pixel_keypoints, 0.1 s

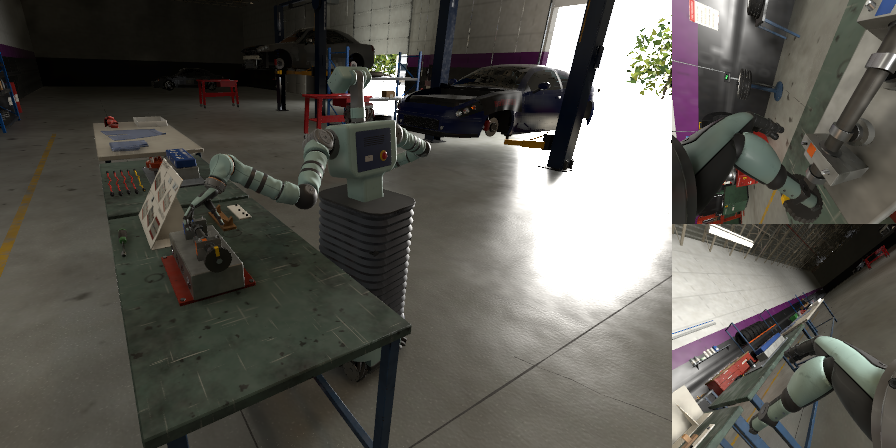R 45 -338 2160, -85 23 -47, -52 -42 74, 81, tips 13 -10 103, 18 89 104, 3 90 105. L -408 5 1150, 22 97 -1, 85 -19 49, 81, tips 13 11 103, 18 -89 104, 3 -89 105. Base. Camera 666, 2 -92 -38

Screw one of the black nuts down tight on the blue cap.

R523408500511417500502409500 L361445500385496500353506500t500500500i500500500m500502500 B500500500
